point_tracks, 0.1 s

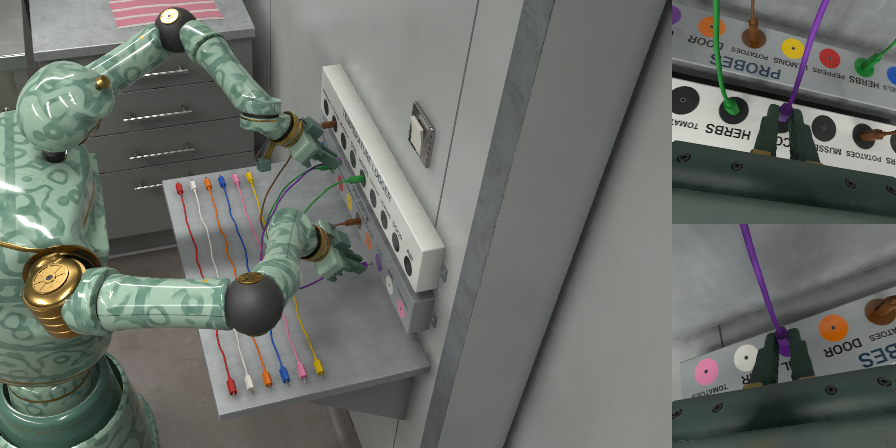R 43 81 1622, 63 31 71, -28 -76 58, 13. L -8 -134 1671, 65 37 66, -31 -67 68, 13. Base. Camera 1269, 5 -72 -69
0: (317.9, 245.7, 1.537)
1: (358.7, 269.6, 1.613)
2: (353.8, 256.5, 1.632)
10: (291.5, 132.9, 1.591)
11: (328.7, 153.5, 1.682)
12: (333.7, 163.4, 1.660)
base: (0.000, 0.000, 0.000)

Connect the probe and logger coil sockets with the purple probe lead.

0: (319.3, 245.6, 1.538)
1: (359.0, 266.9, 1.618)
2: (356.0, 258.9, 1.630)
10: (292.5, 132.9, 1.593)
11: (330.5, 155.5, 1.679)
12: (333.5, 161.3, 1.665)
